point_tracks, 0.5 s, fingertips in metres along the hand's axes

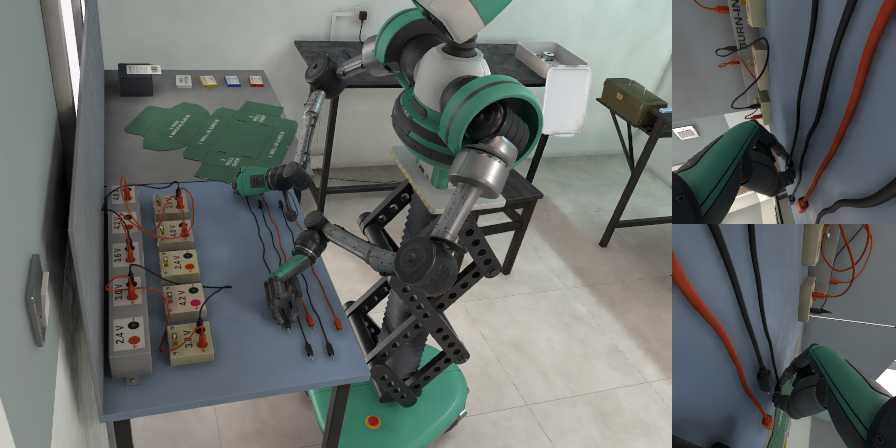R -256 -97 1734, -31 1 95, -95 8 -31, 4, tips 15 33 125, 15 61 125, 6 43 74, -10 40 66, -21 39 60. L -110 205 1346, 16 96 -25, 95 -8 30, 4, tips 15 -33 124, 16 -59 126, 6 -44 74, -10 -40 66, -22 -39 59. Base. Camera 972, 12 -81 -58
0: (251.7, 185.6, 1.620)
1: (248.3, 188.3, 1.738)
2: (239.9, 188.9, 1.730)
3 thumb: (0.015, 0.033, 0.125)
4 index: (0.015, 0.061, 0.125)
5 middle: (0.006, 0.043, 0.074)
6 ring: (-0.010, 0.040, 0.066)
7 little: (-0.021, 0.039, 0.060)
10: (277.6, 263.5, 1.375)
11: (290.1, 316.1, 1.349)
12: (279.6, 317.4, 1.342)
13 thumb: (0.015, -0.033, 0.124)
14 index: (0.016, -0.059, 0.126)
15 middle: (0.006, -0.044, 0.074)
16 ring: (-0.010, -0.040, 0.066)
17 little: (-0.022, -0.039, 0.059)
base: (0.000, 0.000, 0.000)

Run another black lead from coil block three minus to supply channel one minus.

0: (251.5, 185.9, 1.621)
1: (247.4, 188.7, 1.738)
2: (240.4, 189.2, 1.732)
3 thumb: (0.016, 0.044, 0.122)
4 index: (0.017, 0.050, 0.123)
5 middle: (0.006, 0.043, 0.071)
6 ring: (-0.010, 0.040, 0.063)
7 little: (-0.021, 0.039, 0.058)
10: (277.6, 264.0, 1.376)
11: (289.3, 316.8, 1.349)
12: (280.3, 317.9, 1.343)
13 thumb: (0.016, -0.041, 0.122)
14 index: (0.018, -0.048, 0.123)
15 middle: (0.006, -0.044, 0.071)
16 ring: (-0.010, -0.040, 0.063)
17 little: (-0.021, -0.040, 0.057)
